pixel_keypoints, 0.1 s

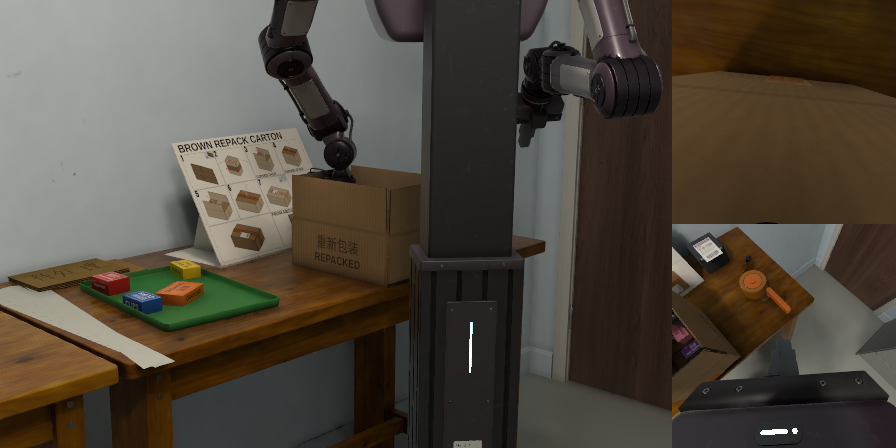R 400 -178 1951, -4 64 77, 99 -9 12, 0. L 11 46 2079, 0 98 21, 67 -16 73, 44. Base. Camera 520, 0 -98 -21

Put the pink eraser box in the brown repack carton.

R697312500681375500690373500 L504458501511532499495538503 B500500500
